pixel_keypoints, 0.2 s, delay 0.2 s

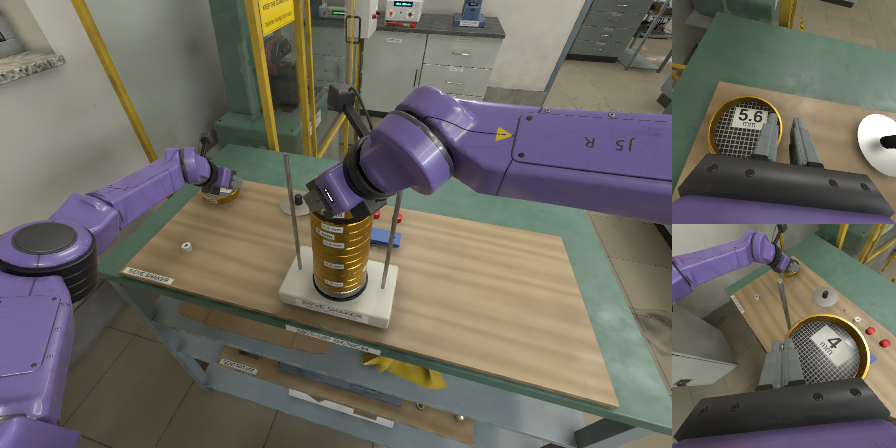R -29 -37 450, -51 17 84, 69 -50 52, 4. L -294 -118 874, 20 4 98, 96 19 -20, 20. Base. Camera 1434, 0 -72 -69

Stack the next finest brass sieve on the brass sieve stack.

R528430512476470512485461507 L372425502403439502391435501 B500500500
